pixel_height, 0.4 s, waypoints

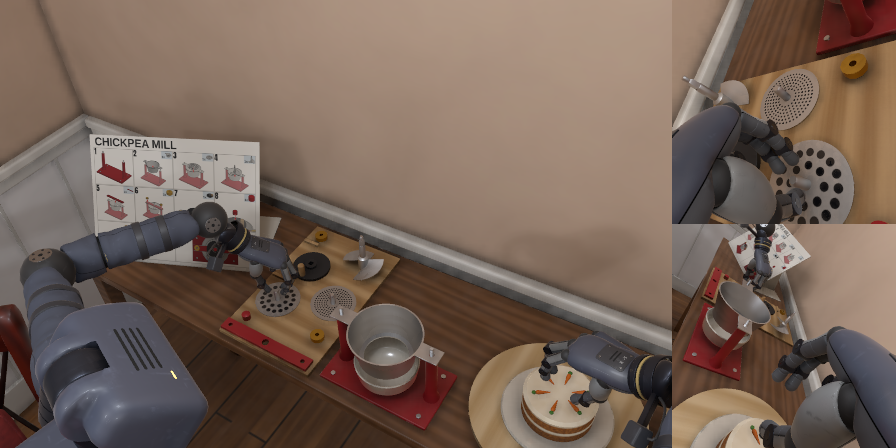R 265 868 572, -22 94 26, -62 -34 71, 36, tips 15 21 124, 24 73 126, 6 72 125, -10 40 66, -21 39 60. L -224 1046 969, 0 100 0, -100 0 -1, 20, tips 15 -29 124, 24 -63 125, 6 -64 125, -10 -40 66, -22 -39 60. Camera 1096, -6 67 74, 100 9 0

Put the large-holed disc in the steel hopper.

R563383228500500500499t500500500i500501500m499500500r500500500l500500500 L276292034500500500489t500495500i500508500m500508500r500500500l500500500
